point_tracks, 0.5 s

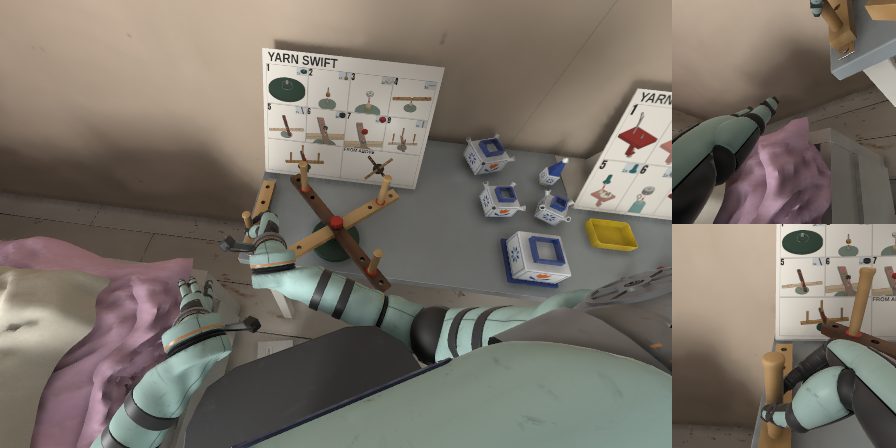R -194 7 682, -68 8 73, 41 -79 47, 3, tips 13 29 105, 13 53 106, 5 37 58. L -259 187 595, -15 56 81, 57 72 -39, 25, tips 47 -87 63, 23 -121 81, 4 -129 85. Base. Camera 671, 4 -49 -87
0: (278.3, 221.4, 0.595)
1: (246.9, 230.0, 0.677)
2: (252.5, 221.8, 0.688)
3: (0.013, 0.029, 0.105)
4: (0.013, 0.053, 0.106)
5: (0.005, 0.037, 0.058)
10: (189.3, 295.5, 0.497)
11: (208.8, 327.2, 0.586)
12: (199.7, 308.1, 0.603)
13: (0.047, -0.087, 0.063)
14: (0.023, -0.121, 0.081)
15: (0.004, -0.129, 0.085)
base: (0.000, 0.000, 0.000)

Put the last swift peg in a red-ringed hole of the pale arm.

0: (283.2, 214.8, 0.559)
1: (249.3, 225.5, 0.640)
2: (254.0, 218.1, 0.650)
3: (0.013, 0.034, 0.104)
4: (0.013, 0.049, 0.105)
10: (189.3, 295.4, 0.497)
11: (208.8, 327.0, 0.586)
12: (199.8, 308.1, 0.603)
